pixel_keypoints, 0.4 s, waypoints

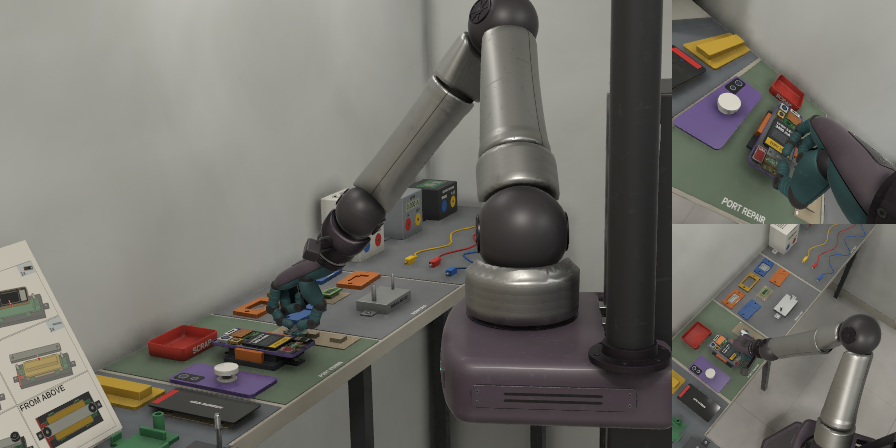R -64 172 1762, 2 97 25, -87 -11 48, 0, tips 18 36 106, 19 57 108, 7 45 62, -10 42 56, -22 42 51. Camera 638, -4 -97 -24

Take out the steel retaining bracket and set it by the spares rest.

R485524530493629529480626530t500508496i501493496m500500500r501499500l500500500
